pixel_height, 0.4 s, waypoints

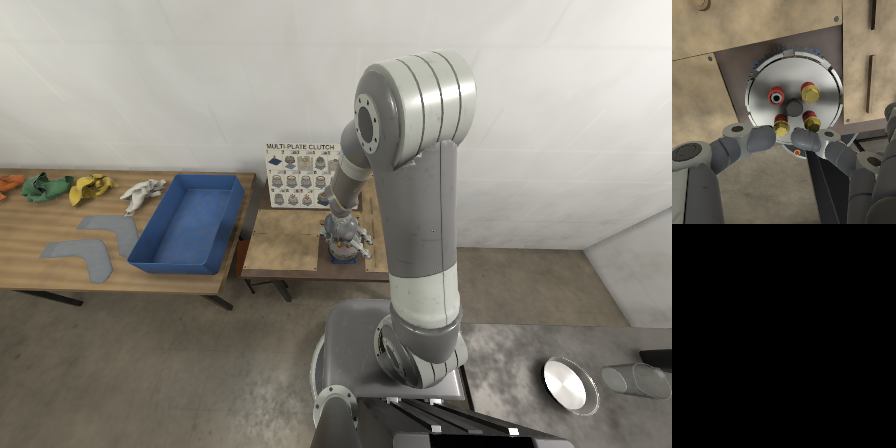R 17 763 411, 0 100 0, 97 0 -26, 14, tips 0 -20 158, 30 111 167, 0 17 161, -30 115 165. Camera 873, 0 84 55, 100 0 0

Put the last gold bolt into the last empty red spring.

R342234123500493500499t500501500i500513490m500500499r500509492
